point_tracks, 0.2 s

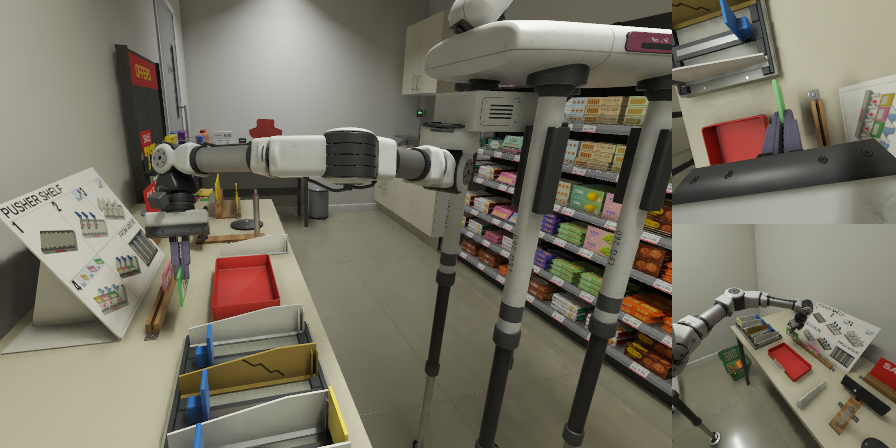R -300 96 713, 10 99 -8, -96 7 -26, 3. Base. Camera 404, 3 -95 -30
0: (177.0, 211.5, 0.722)
1: (187.2, 271.9, 0.716)
2: (174.5, 273.2, 0.710)
base: (0.000, 0.000, 0.000)

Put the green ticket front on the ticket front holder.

0: (158.0, 221.2, 0.741)
1: (166.3, 280.5, 0.734)
2: (155.4, 281.5, 0.729)
